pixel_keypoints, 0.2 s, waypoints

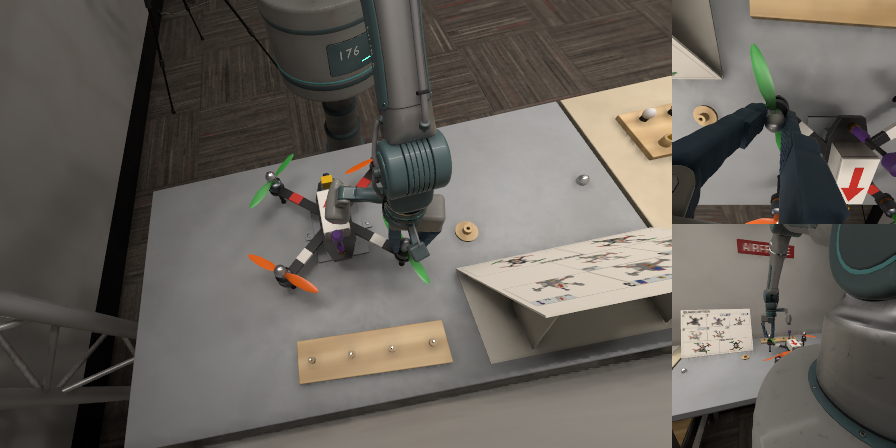R 123 37 607, 12 44 89, -99 -5 15, 22. Base. Camera 684, -12 -45 -89

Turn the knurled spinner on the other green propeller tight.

R567482500567528502557525498
